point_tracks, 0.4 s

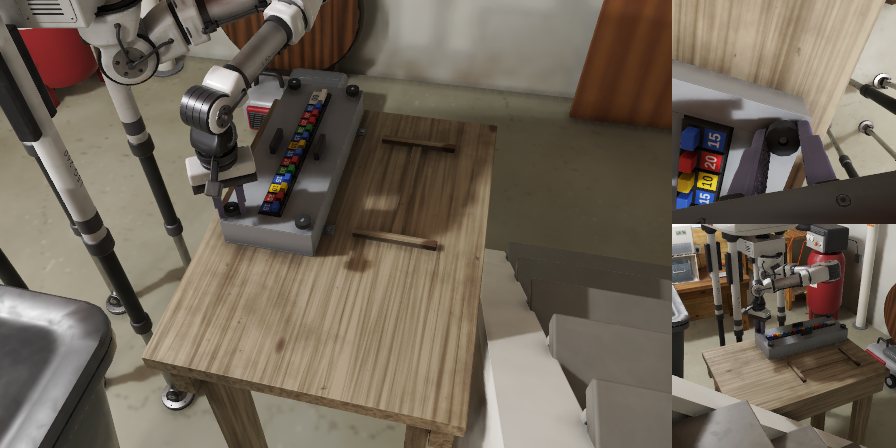R -192 -29 1083, 4 66 75, -96 23 -16, 27. Base. Camera 856, -4 -67 -74
0: (218.4, 158.5, 0.994)
1: (243.2, 204.1, 1.087)
2: (217.8, 210.0, 1.080)
base: (0.000, 0.000, 0.000)

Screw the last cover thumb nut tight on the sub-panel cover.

0: (217.3, 159.8, 0.993)
1: (237.8, 213.8, 1.073)
2: (221.4, 203.0, 1.092)
